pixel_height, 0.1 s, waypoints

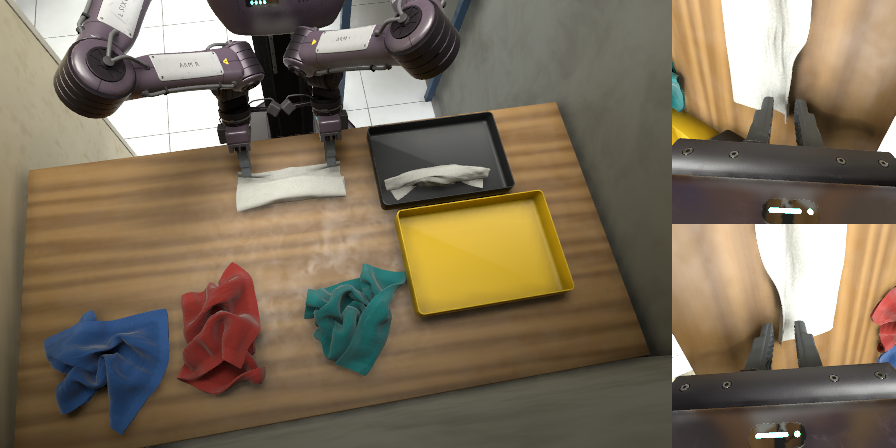R -178 983 478, 8 83 -55, 12 -55 -82, 22. L 20 983 508, 9 83 -55, -12 56 82, 22. Base. Camera 1012, 3 94 33, 100 -3 0

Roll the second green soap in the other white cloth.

R245166031499499500500 L329155031499500500500 B500500500
